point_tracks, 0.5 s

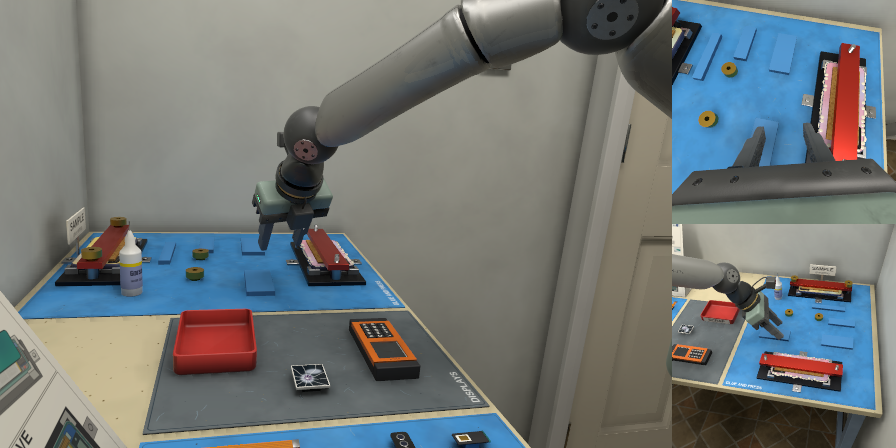R -92 26 828, -27 65 71, 89 -12 45, 50. Base. Camera 299, 6 -97 -24
0: (295.1, 187.8, 0.743)
1: (259.8, 241.1, 0.812)
2: (299.2, 235.6, 0.843)
base: (0.000, 0.000, 0.000)

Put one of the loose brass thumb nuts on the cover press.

0: (229.8, 186.3, 0.751)
1: (192.2, 251.1, 0.785)
2: (228.6, 242.8, 0.837)
